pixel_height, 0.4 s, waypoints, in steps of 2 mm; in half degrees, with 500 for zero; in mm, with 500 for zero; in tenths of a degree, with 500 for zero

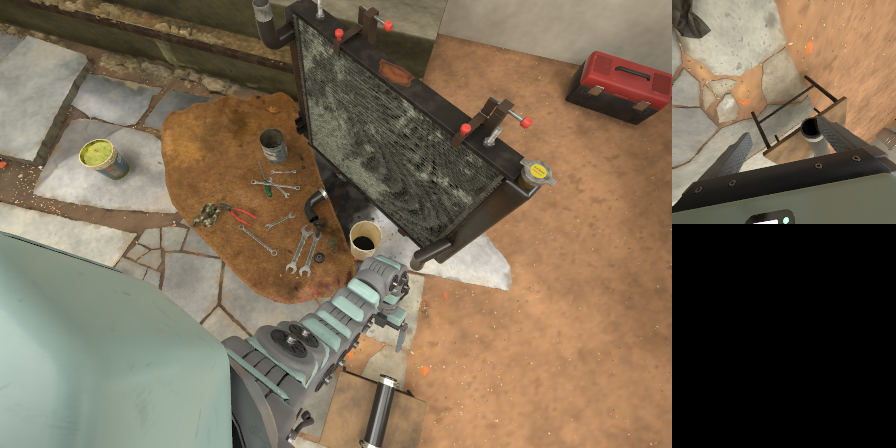R 151 1065 12, -3 79 -61, 82 -33 -47, 110. Base. Camera 1334, 0 93 36, 100 0 0

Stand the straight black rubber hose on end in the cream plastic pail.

R385382151480484511500 B500500500
